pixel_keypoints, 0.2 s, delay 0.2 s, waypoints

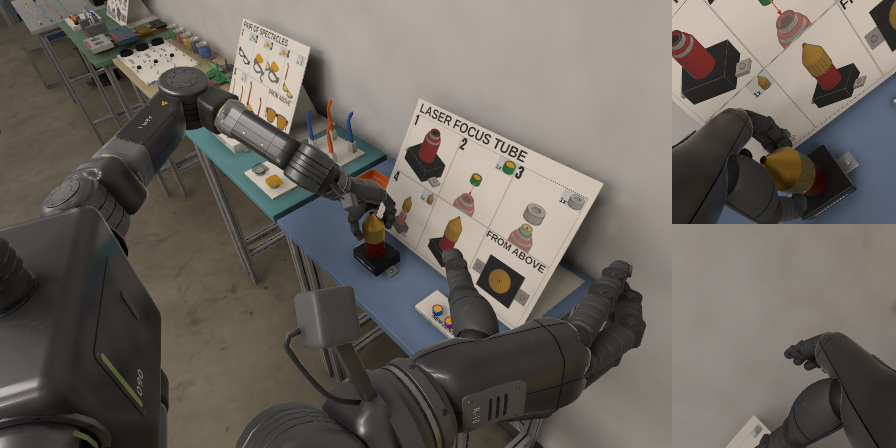R 149 35 358, 38 -52 76, 92 9 -39, 96, tips 15 -12 123, 21 106 124, 4 106 125, -13 107 122, -28 104 102. L 76 8 975, 14 74 66, -86 42 -30, 50, tips 15 -14 124, 24 -79 126, 6 -79 125, -10 -41 66, -22 -39 59. Base. Camera 756, -14 -74 -66

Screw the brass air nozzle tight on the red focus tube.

R681757499617554499780584499t500500500 L530437498534524481537487516t500500500i500500500m500500500r500500499l500500500 B500500500
